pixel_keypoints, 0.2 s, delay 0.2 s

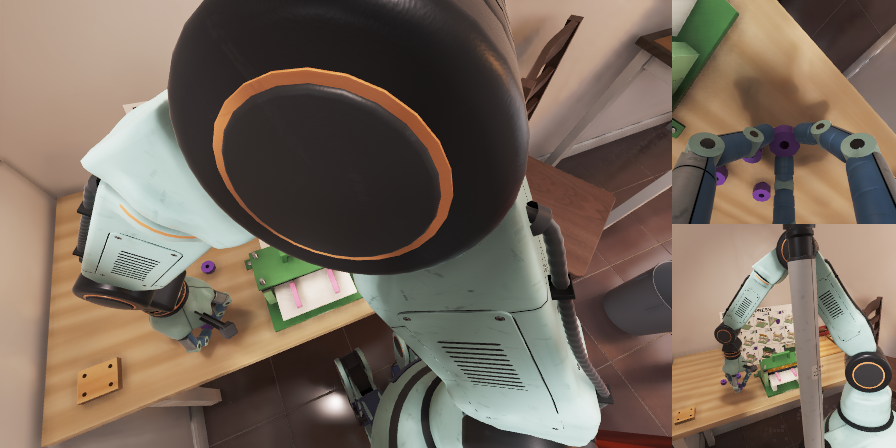R -235 177 563, 0 50 87, -82 49 -29, 21, tips 0 -18 146, 17 9 146, -16 10 146. Base. Head -22 60. Camera 641, 0 -50 -87

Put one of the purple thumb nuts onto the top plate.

R358568398389597420384619415t500512494i484491491m515492493 B500500500 E500499
